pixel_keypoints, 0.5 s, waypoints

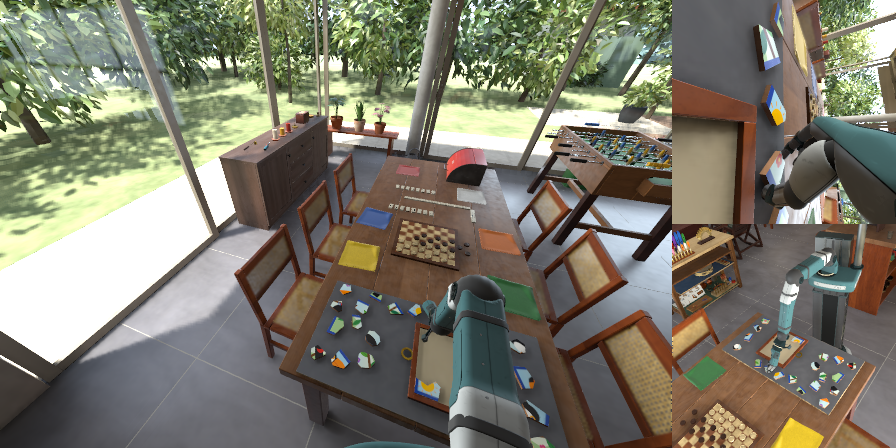R 431 397 1059, 55 55 63, -27 -60 76, 28, tips 15 16 124, 16 73 125, 6 44 73. Base. Camera 1744, 0 -80 -61

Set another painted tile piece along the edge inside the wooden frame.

R598610505599640506598630495t502512499i501490499m500500495 B500500500
